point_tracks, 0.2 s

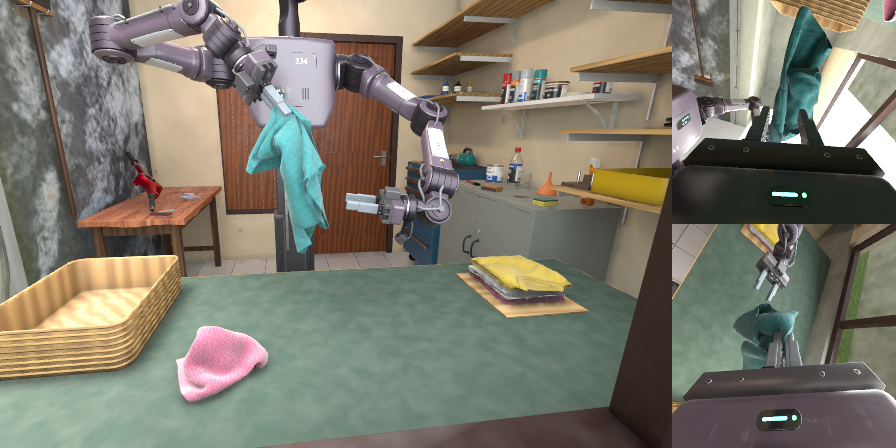R -115 -245 754, 64 77 1, 47 -38 -80, 4. L 36 -55 831, -99 -12 -6, 1 43 -90, 40. Base. Camera 453, 0 -96 -27
0: (247.8, 69.4, 0.752)
1: (281.0, 114.9, 0.763)
2: (284.7, 108.1, 0.744)
10: (398.3, 206.5, 0.839)
11: (350.5, 205.2, 0.804)
12: (349.4, 196.1, 0.858)
base: (0.000, 0.000, 0.000)

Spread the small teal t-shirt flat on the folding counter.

0: (247.8, 69.3, 0.752)
1: (281.2, 114.4, 0.762)
2: (284.4, 108.5, 0.746)
10: (392.1, 205.4, 0.840)
11: (344.1, 203.8, 0.807)
12: (343.4, 195.2, 0.858)
